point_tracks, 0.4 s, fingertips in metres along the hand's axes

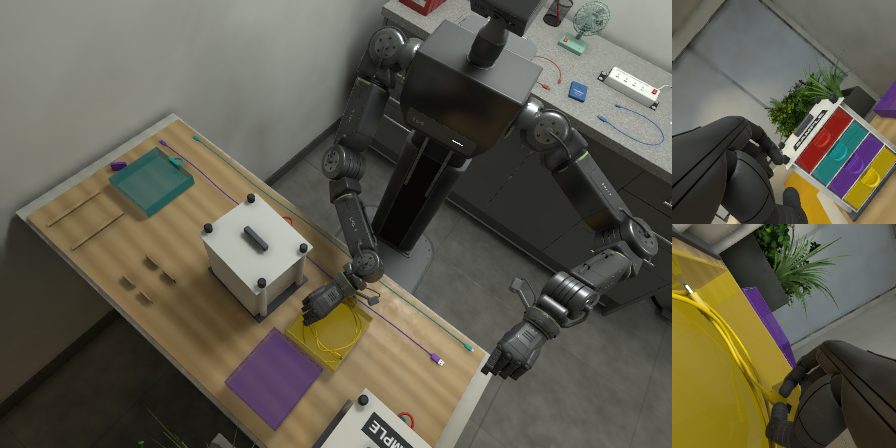R -72 233 997, -63 51 59, -49 33 -81, 2, tips 14 28 91, 16 47 93, 5 38 52, -9 36 47, -18 36 42. L 287 273 767, -42 77 49, 63 -14 77, 15, tips 14 -20 90, 14 -59 92, 5 -36 62, -8 -34 55, -18 -33 50. Base. Camera 1010, 14 -50 -85
0: (336.6, 298.3, 0.926)
1: (308.4, 315.3, 1.006)
2: (303.5, 319.9, 0.988)
3 thumb: (0.014, 0.028, 0.091)
4 index: (0.016, 0.047, 0.093)
5 middle: (0.005, 0.038, 0.052)
6 ring: (-0.009, 0.036, 0.047)
7 little: (-0.018, 0.036, 0.042)
10: (527.2, 326.3, 0.709)
11: (489.1, 363.2, 0.781)
12: (482.9, 370.9, 0.754)
13 thumb: (0.014, -0.020, 0.090)
14 index: (0.014, -0.059, 0.092)
15 middle: (0.005, -0.036, 0.062)
16 ring: (-0.008, -0.034, 0.055)
17 little: (-0.018, -0.033, 0.050)
base: (0.000, 0.000, 0.000)

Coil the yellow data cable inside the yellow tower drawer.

0: (336.7, 298.3, 0.926)
1: (308.9, 314.8, 1.008)
2: (303.0, 320.4, 0.986)
3 thumb: (0.014, 0.025, 0.091)
4 index: (0.015, 0.051, 0.092)
5 middle: (0.005, 0.037, 0.053)
6 ring: (-0.009, 0.035, 0.047)
10: (527.2, 326.3, 0.709)
11: (489.1, 363.1, 0.781)
12: (482.9, 370.8, 0.754)
17 little: (-0.017, -0.033, 0.049)
